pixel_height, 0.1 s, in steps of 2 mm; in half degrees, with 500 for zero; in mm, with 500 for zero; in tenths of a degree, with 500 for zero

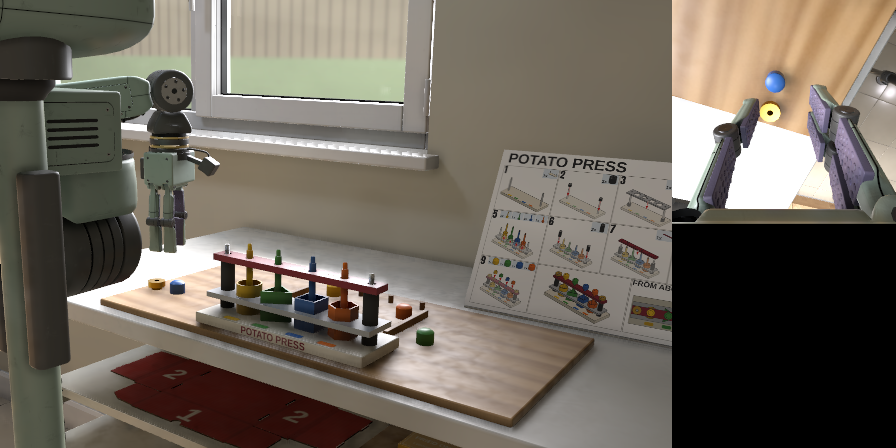R -271 273 1212, 1 100 -1, -26 -1 -97, 46. Base. Camera 1184, 1 19 98, 100 -3 0

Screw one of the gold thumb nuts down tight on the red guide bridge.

R158245445501496501500 B500500500
